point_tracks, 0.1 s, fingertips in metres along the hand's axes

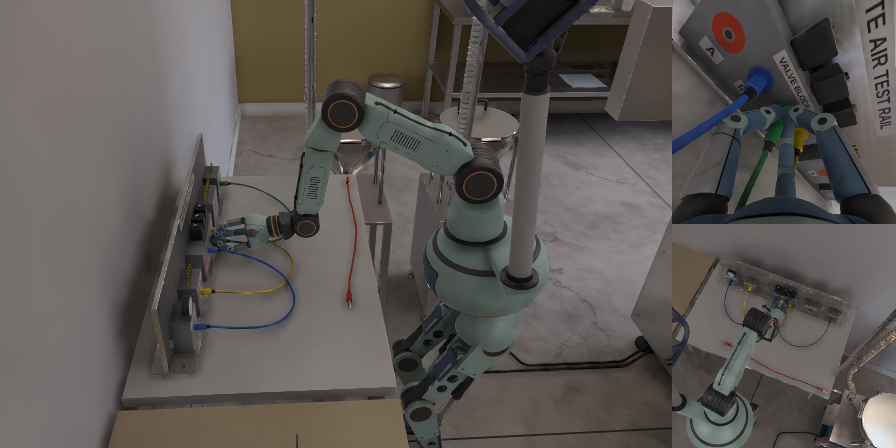R -327 39 1610, -98 20 5, -16 -89 43, 0, tips 0 -10 146, 3 -1 144, -5 7 143. Base. Camera 1856, 2 -82 -57
0: (257.5, 228.5, 1.604)
1: (214.7, 240.5, 1.606)
2: (214.2, 233.9, 1.614)
3 thumb: (0.000, -0.010, 0.146)
4 index: (0.003, -0.001, 0.144)
5 middle: (-0.005, 0.007, 0.143)
base: (0.000, 0.000, 0.000)

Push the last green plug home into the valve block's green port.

0: (257.2, 228.9, 1.606)
1: (214.8, 245.6, 1.602)
2: (213.5, 229.9, 1.622)
3 thumb: (0.000, -0.023, 0.147)
4 index: (0.020, 0.012, 0.147)
5 middle: (-0.020, 0.012, 0.146)
